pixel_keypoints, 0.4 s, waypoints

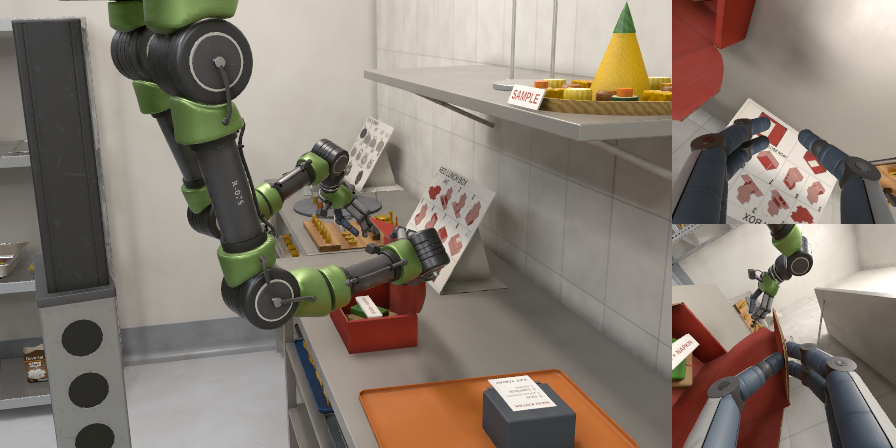R 133 38 1619, -4 -35 94, 34 -89 -32, 0, tips 0 -7 144, 12 7 146, -12 7 146. L 64 16 1962, 55 78 32, -59 9 80, 30, tips 0 24 145, 12 -23 147, -12 -23 146. Base. Camera 1571, -3 -96 -27

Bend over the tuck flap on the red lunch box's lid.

R567558500558533501563517499t500495500i500505500m500505500 L498454500518509498528507502t500500500i500501499m500500500 B500500500
